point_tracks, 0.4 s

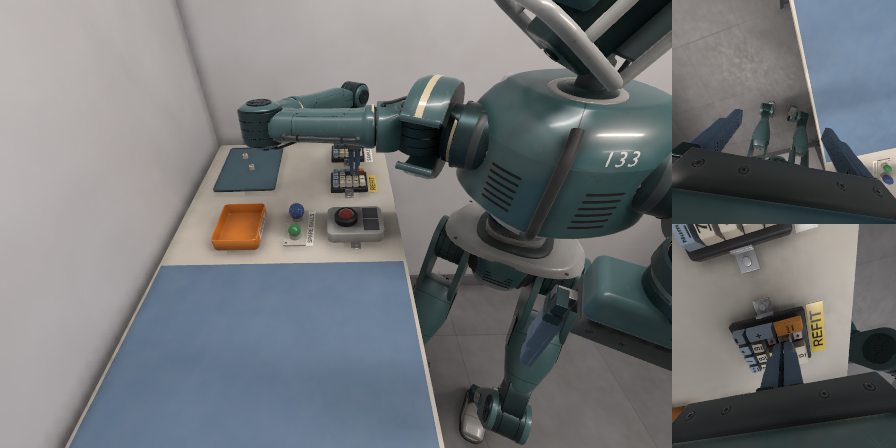R 53 -158 974, 3 83 55, 100 -2 -3, 3. L 238 140 296, 3 74 67, -87 -31 39, 110. Base. Camera 586, -3 -74 -67
0: (353.2, 128.1, 0.908)
1: (349.3, 169.0, 0.975)
2: (357.2, 168.8, 0.974)
10: (698.6, 302.6, 0.216)
11: (524.3, 348.0, 0.321)
12: (698.5, 421.2, 0.271)
base: (0.000, 0.000, 0.000)

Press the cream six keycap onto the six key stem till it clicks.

0: (321.5, 120.4, 0.928)
1: (316.6, 159.3, 1.004)
2: (331.1, 158.6, 1.005)
10: (699.4, 303.0, 0.215)
11: (524.6, 348.2, 0.321)
12: (699.1, 421.6, 0.271)
